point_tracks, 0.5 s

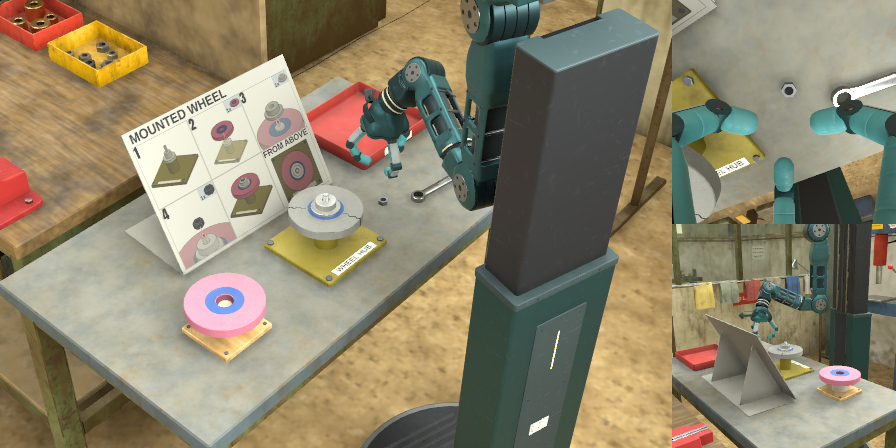R 97 -121 2141, -1 76 65, 98 13 -13, 47, tips 0 -32 137, 28 16 137, -28 16 137. Base. Camera 1392, 1 -76 -65
0: (384.2, 117.6, 2.063)
1: (365.6, 163.1, 2.146)
2: (397.6, 167.1, 2.137)
3: (0.000, -0.032, 0.137)
4: (0.028, 0.016, 0.137)
5: (-0.028, 0.016, 0.137)
base: (0.000, 0.000, 0.000)

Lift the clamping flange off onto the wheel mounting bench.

0: (352.5, 116.6, 1.973)
1: (334.5, 165.2, 2.053)
2: (368.3, 167.5, 2.048)
